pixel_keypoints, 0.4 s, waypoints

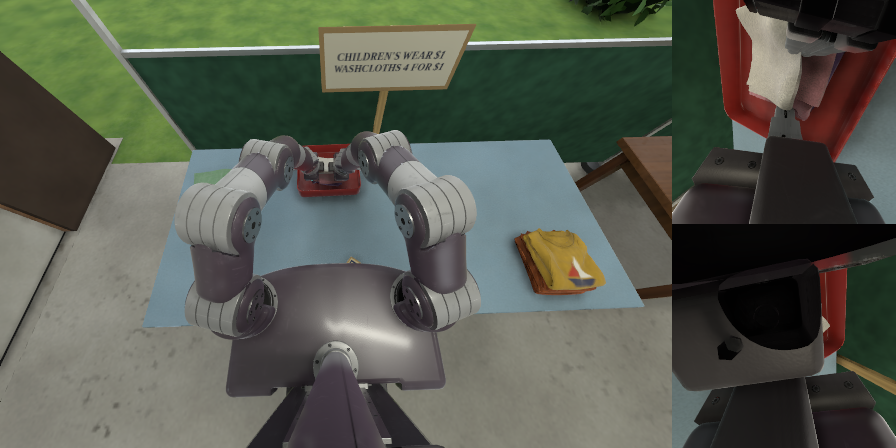R 6 -217 940, -13 -10 99, -3 -99 -10, 2. L -87 -216 941, 3 -8 100, 2 100 8, 2. Base. Camera 836, 0 -42 -91

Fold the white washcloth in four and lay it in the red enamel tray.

R505419512500429510500425512 L475420513478429511478426512 B500500500
